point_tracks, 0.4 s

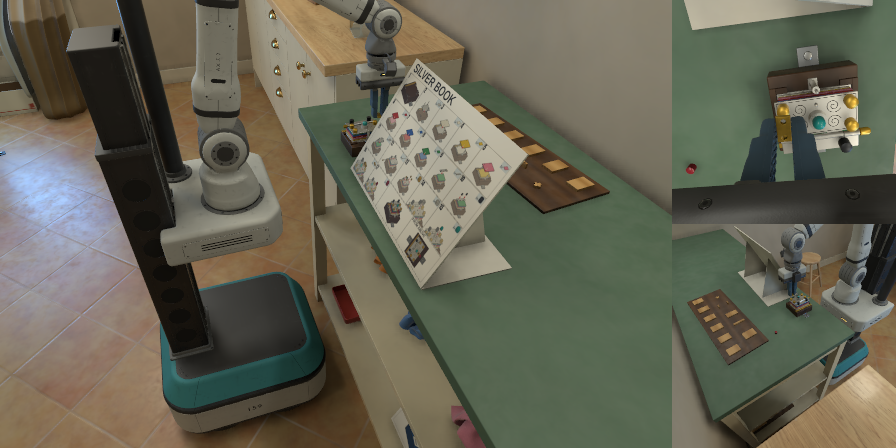R 108 -286 1198, 1 77 64, -97 17 -19, 12. Base. Camera 1506, -1 -77 -64
0: (379.8, 64.2, 1.121)
1: (383.5, 109.8, 1.201)
2: (371.7, 111.4, 1.195)
base: (0.000, 0.000, 0.000)

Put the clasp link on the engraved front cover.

0: (368.7, 72.6, 1.114)
1: (370.6, 118.2, 1.193)
2: (363.2, 119.3, 1.188)
